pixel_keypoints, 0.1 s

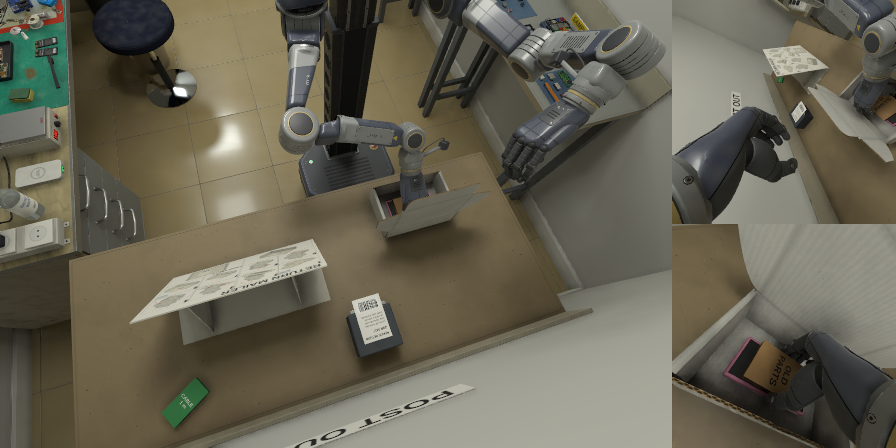R 239 -62 1047, -3 35 94, 28 90 -32, 67, tips 15 9 125, 21 94 128, 4 88 126, -12 89 122, -27 88 109. L 380 -115 679, 9 70 71, 96 -26 13, 30, tips 16 -24 125, 21 -69 125, 4 -69 126, -13 -70 121, -27 -72 109. Base. Camera 983, 3 -35 -94

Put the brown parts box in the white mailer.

R585443500570454498578484502t500502500i500501499m500497500r500499500l500500500 L704333500695409500672419499t500500500i500500500m500500500r500501500l500500500 B500500500
